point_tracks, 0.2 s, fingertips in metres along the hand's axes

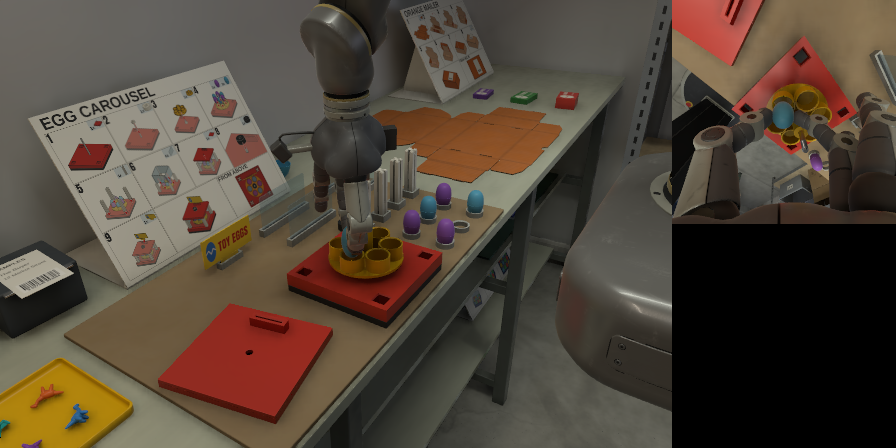R 23 9 809, 5 86 51, -18 -49 85, 24, tips 0 -26 175, 30 99 175, 0 22 178, -30 94 177. Base. Camera 1314, -4 -88 -48
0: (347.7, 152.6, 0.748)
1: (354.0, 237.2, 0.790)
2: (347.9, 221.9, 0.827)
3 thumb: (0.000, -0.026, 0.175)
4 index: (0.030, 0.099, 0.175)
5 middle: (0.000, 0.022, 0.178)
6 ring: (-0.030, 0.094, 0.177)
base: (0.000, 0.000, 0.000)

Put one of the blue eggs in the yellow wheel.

0: (348.2, 160.6, 0.754)
1: (353.3, 241.5, 0.802)
2: (349.2, 231.1, 0.827)
3 thumb: (0.000, -0.021, 0.174)
5 middle: (0.000, 0.014, 0.176)
